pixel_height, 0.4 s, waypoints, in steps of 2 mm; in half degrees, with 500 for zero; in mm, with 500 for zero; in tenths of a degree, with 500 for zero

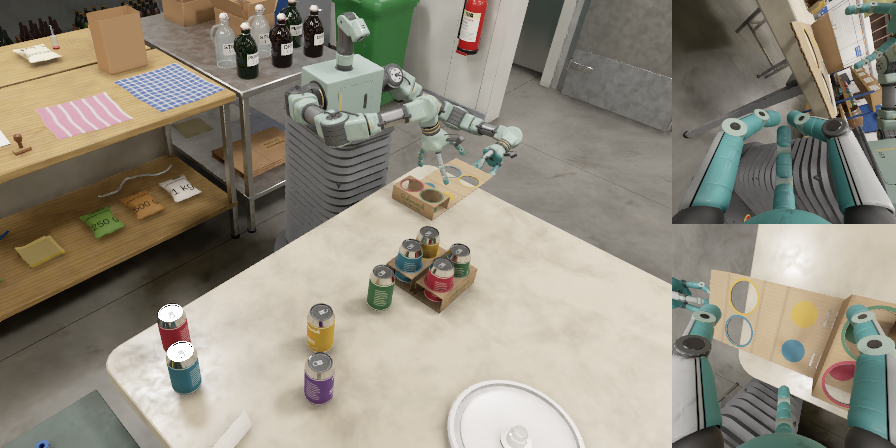R 409 978 1558, 40 91 9, -79 40 -46, 142, tips 0 -82 147, 71 41 147, -71 41 146. L 605 1132 1763, -66 27 -70, -19 -96 -20, 9, tips 0 13 147, 11 -6 146, -11 -6 146. Base. Camera 2012, 3 63 78, 100 -5 0

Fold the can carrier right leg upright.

R457163495529528458500t500500499i500500500m500500500 L477171440500500500501t500500500i501500500m500500500 B500500500
